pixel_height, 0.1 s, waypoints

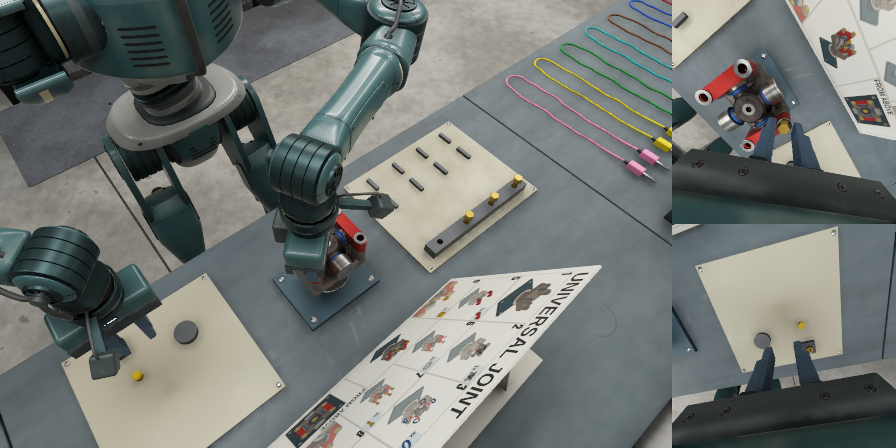R -270 599 209, 0 100 -1, -78 0 -63, 27. L -26 562 304, 1 100 1, -13 1 -99, 22. Base. Camera 716, 1 83 55, 100 -1 0

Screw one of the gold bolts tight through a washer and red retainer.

R134337117500500499500 L314264154499464500500 B500500500
